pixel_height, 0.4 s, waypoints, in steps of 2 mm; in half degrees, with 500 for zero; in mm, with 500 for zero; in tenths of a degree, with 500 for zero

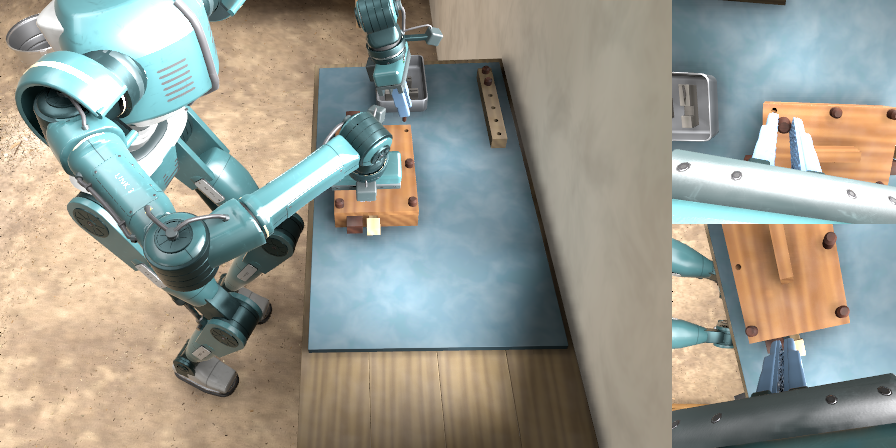R 11 837 753, 0 94 34, 100 0 0, 3. L 92 827 967, 26 97 -5, -19 0 -98, 15. Base. Camera 1756, -4 77 63, 100 5 0

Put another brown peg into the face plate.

R365193459500500500504 L353134460500510501492 B500500500
